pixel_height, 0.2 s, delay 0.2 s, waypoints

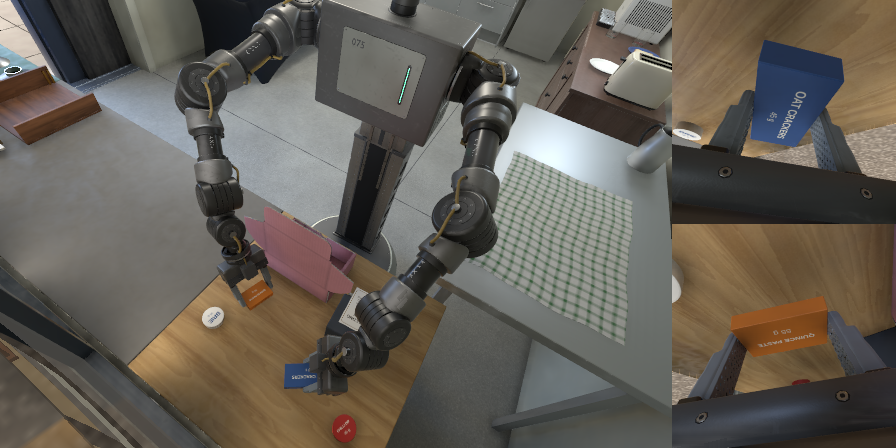R -121 815 384, 31 89 -34, 74 0 67, 73. L 31 816 184, -46 89 -2, 5 0 -100, 50. Base. Camera 895, 9 79 61, 99 -11 0

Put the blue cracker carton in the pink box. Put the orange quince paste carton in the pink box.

R253285120500499500498 L309370119500500500498 B501500500
